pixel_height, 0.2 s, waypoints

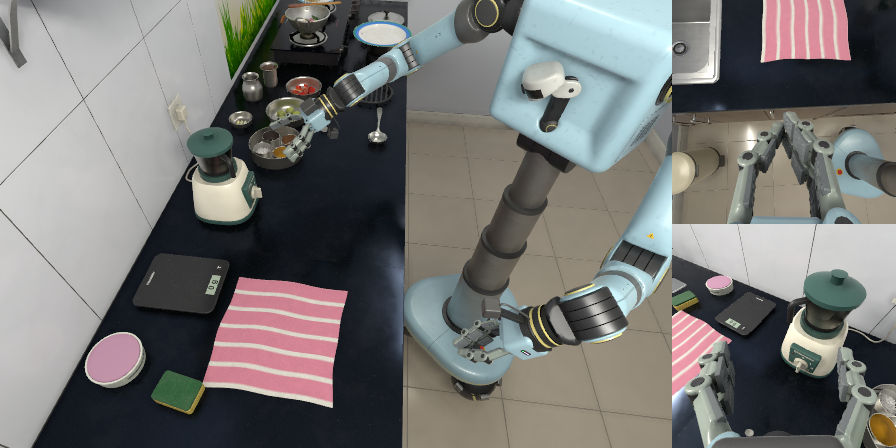R -151 667 873, -82 47 -33, -41 -7 91, 103. L 234 696 306, -56 82 12, 21 -1 98, 0. Camera 941, 0 75 66, 100 0 0

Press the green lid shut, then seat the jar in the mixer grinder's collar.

R280140278500500500500 L463349245500500500501
